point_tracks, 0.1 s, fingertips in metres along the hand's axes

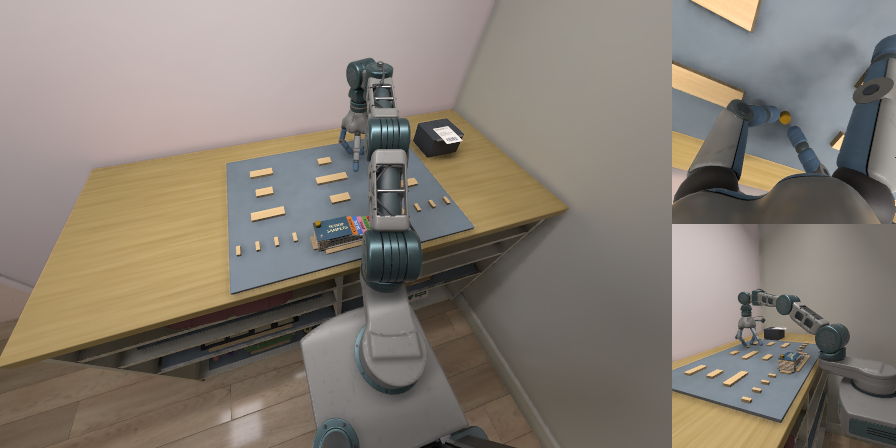R 75 -280 890, 0 60 80, -100 -5 4, 22, tips 0 -21 158, 125 0 138, 0 20 157, -124 0 138. Base. Head -17 53. Camera 1544, 0 -60 -80
0: (357.2, 119.0, 0.794)
1: (360.3, 149.4, 0.889)
2: (349.2, 148.9, 0.891)
3 thumb: (0.000, -0.021, 0.158)
4 index: (0.125, 0.000, 0.138)
5 middle: (0.000, 0.020, 0.157)
6 ring: (-0.124, 0.000, 0.138)
base: (0.000, 0.000, 0.000)
head: (-0.290, 0.927)

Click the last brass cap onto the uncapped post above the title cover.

0: (357.0, 119.0, 0.794)
1: (360.1, 149.4, 0.889)
2: (349.0, 149.0, 0.891)
3 thumb: (0.000, -0.021, 0.157)
4 index: (0.124, 0.000, 0.138)
